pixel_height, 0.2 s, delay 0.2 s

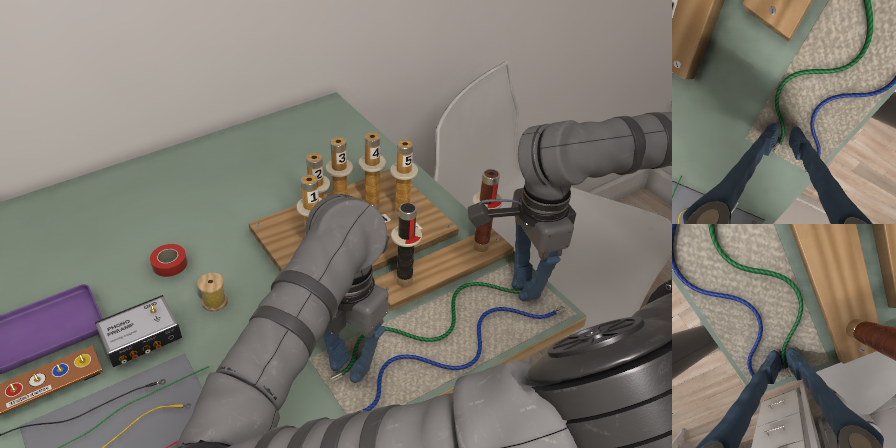R 269 806 752, 0 100 0, -24 0 97, 10. L -6 805 611, 0 100 0, 80 0 -60, 18. Camera 819, -2 66 75, 100 3 0

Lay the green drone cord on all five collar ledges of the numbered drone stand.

R525287010500500500491 L348365009500501500482
